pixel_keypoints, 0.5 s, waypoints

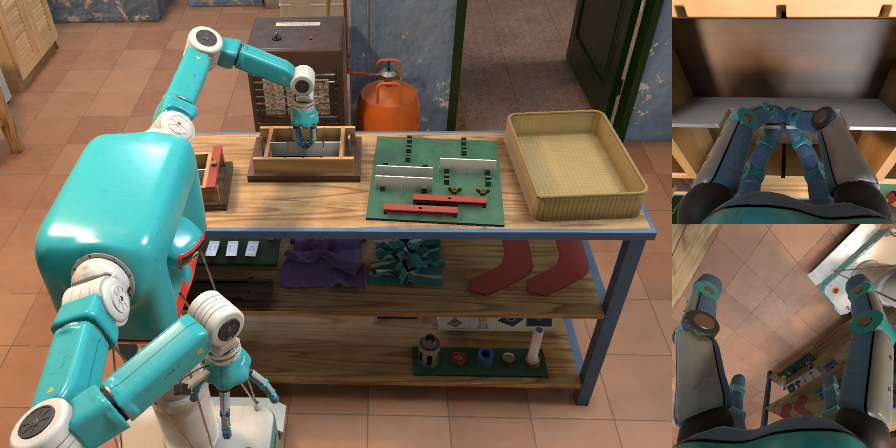R -184 311 1222, 4 76 65, 5 -65 75, 126, tips 0 -73 123, 72 0 123, 0 72 123, -72 0 123. L -92 -246 2076, 1 77 64, 74 -44 51, 2, tips 0 7 122, 8 0 123, 0 -8 123, -8 0 122. Base. Camera 1240, -4 -76 -65

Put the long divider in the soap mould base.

R388694500i500500500r500500500 L468329500473376502464383499t500508500i508500500m500492500r493500500 B500500500
